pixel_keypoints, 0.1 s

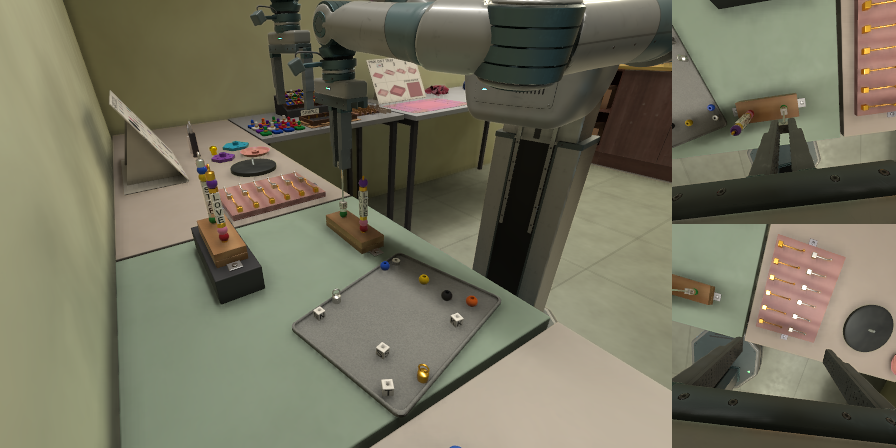R -112 -328 923, 4 88 47, -62 -35 70, 128. L 12 -134 745, 4 88 48, -51 -39 77, 14. Base. Camera 400, -4 -88 -47

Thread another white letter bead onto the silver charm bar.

R453243500473321500444313500 L503328507502411503509416510 B500500500
